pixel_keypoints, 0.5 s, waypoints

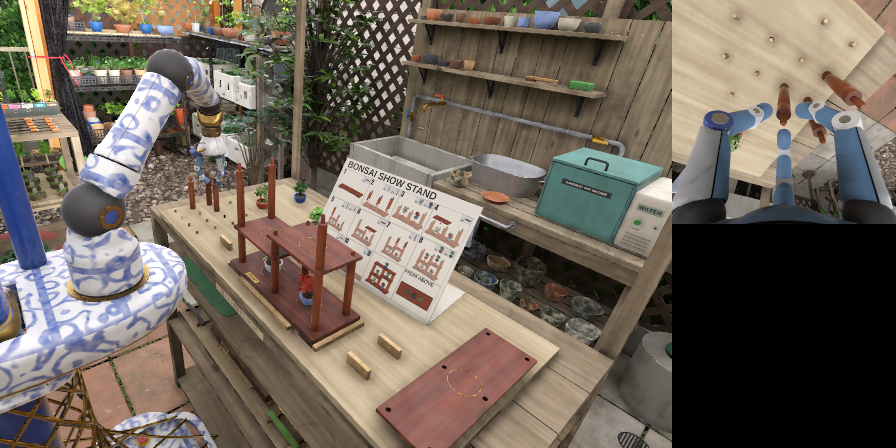R -401 -147 1321, -7 89 46, -64 -39 66, 31, tips 0 -24 146, 20 12 146, -21 12 146. Base. Camera 640, 8 -89 -46

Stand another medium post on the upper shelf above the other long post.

R377388508380442515377440500t500510499i490493498m510494498 B500500500
